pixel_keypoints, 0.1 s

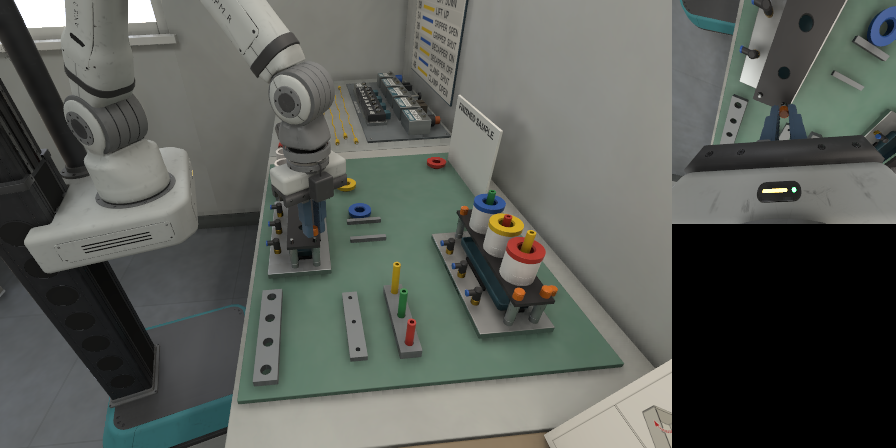R -38 5 617, 3 80 60, 82 -36 44, 12. Base. Camera 1302, -3 -80 -59

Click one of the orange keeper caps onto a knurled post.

R471414509472511512482505503
